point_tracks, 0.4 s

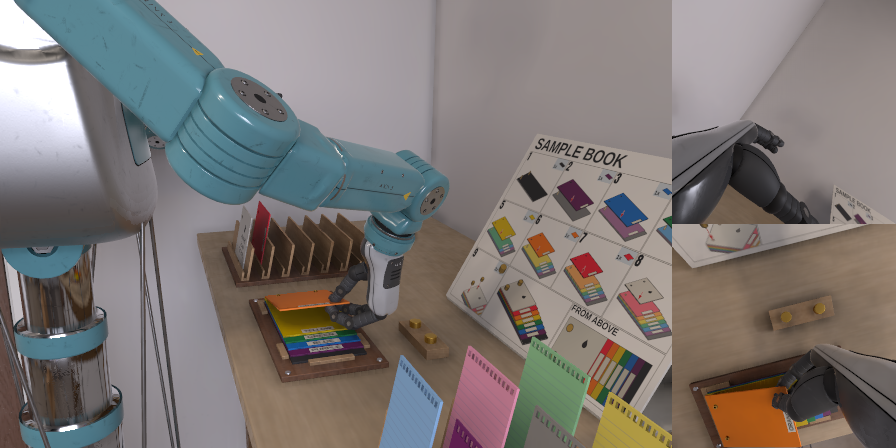R 4 110 895, -68 31 67, 31 94 -12, 0, tips 14 42 123, 20 53 125, 1 52 125. L -154 -219 1226, 75 22 -62, -63 51 -59, 96, tips 15 12 123, 21 -106 124, 4 -106 125. Base. Camera 384, -1 -97 -25
0: (400.8, 279.4, 0.815)
1: (335.6, 293.5, 0.897)
2: (340.0, 307.0, 0.894)
3: (0.014, 0.042, 0.123)
4: (0.020, 0.053, 0.125)
5: (0.001, 0.052, 0.125)
10: (216.4, 103.8, 1.300)
11: (234.0, 122.6, 1.192)
12: (276.2, 98.5, 1.260)
13: (0.015, 0.012, 0.123)
14: (0.021, -0.106, 0.124)
15: (0.004, -0.106, 0.125)
base: (0.000, 0.000, 0.000)

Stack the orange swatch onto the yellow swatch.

0: (400.4, 279.5, 0.815)
1: (335.6, 294.5, 0.897)
2: (340.1, 307.9, 0.894)
3: (0.018, 0.075, 0.104)
4: (0.019, 0.028, 0.111)
5: (0.005, 0.038, 0.116)
10: (216.5, 103.8, 1.300)
11: (234.1, 122.6, 1.192)
12: (276.3, 98.5, 1.260)
